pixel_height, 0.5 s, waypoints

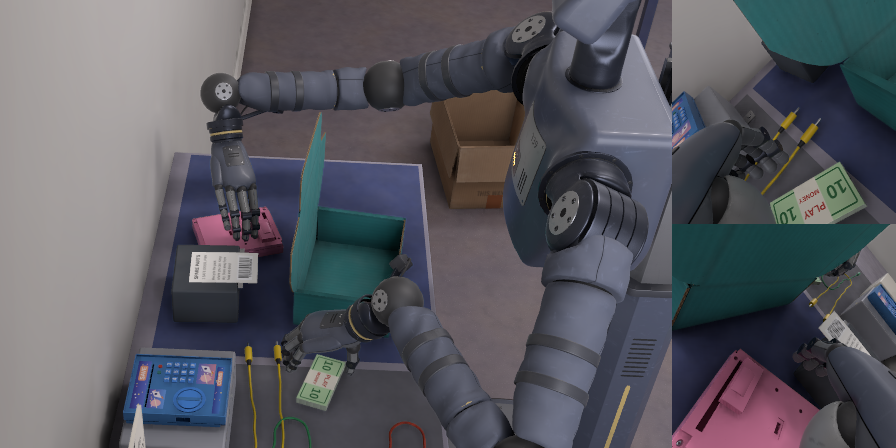R -112 1190 1455, -4 100 -4, 33 -3 -94, 96, tips 15 -27 114, 21 120 114, 4 122 116, -13 122 112, -28 116 94. L 46 1187 1094, 0 100 7, 95 3 -30, 68, tips 15 -5 124, 21 -88 125, 4 -88 125, -12 -89 122, -27 -89 109. Base. Camera 1249, 3 64 77, 100 -5 0

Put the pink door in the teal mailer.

R238230016500501500500t500505503i500496503m500495504r500495504l500495504 L321376017500500500490t500495500i500506500m500505500r500505500l499503500 B500500500
